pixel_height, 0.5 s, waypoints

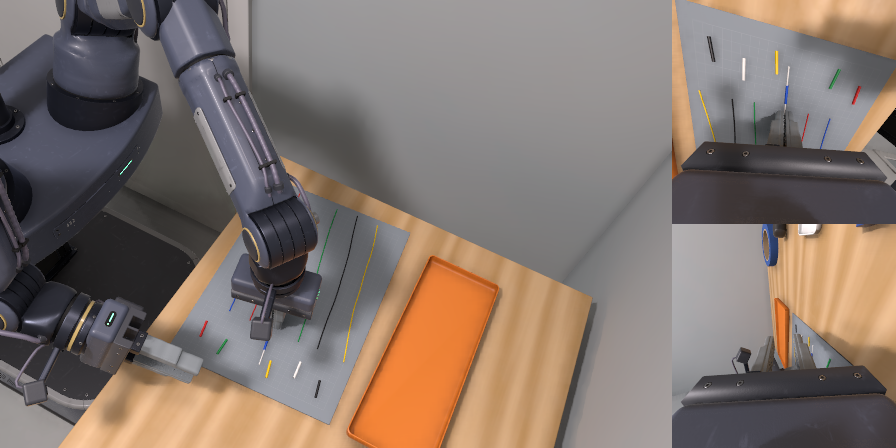R -102 720 282, 91 34 -21, -33 94 8, 27. L -1 802 394, 0 100 0, -97 0 25, 1. Camera 818, 9 81 58, 99 -11 0

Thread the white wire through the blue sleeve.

R188367097500500500500 L273318016500500500513
